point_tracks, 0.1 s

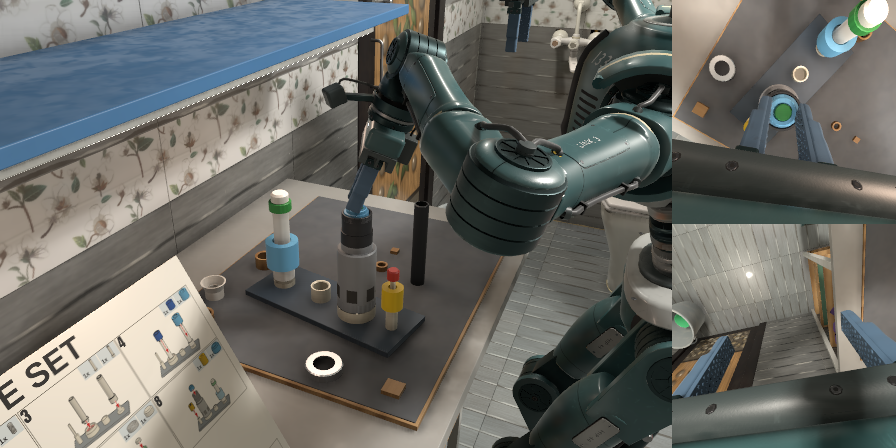R 375 -379 1247, 1 89 46, -45 41 -79, 110. L 29 -37 856, -35 82 45, 9 -45 89, 26. Base. Camera 1427, -1 -89 -46
0: (524.2, -22.8, 1.192)
1: (522.9, 34.5, 1.298)
2: (509.7, 45.3, 1.195)
10: (388.3, 121.1, 0.801)
11: (356.3, 190.5, 0.876)
12: (354.4, 203.8, 0.836)
base: (0.000, 0.000, 0.000)

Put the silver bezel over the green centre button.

10: (383.8, 120.3, 0.801)
11: (352.3, 188.9, 0.879)
12: (349.9, 204.0, 0.833)
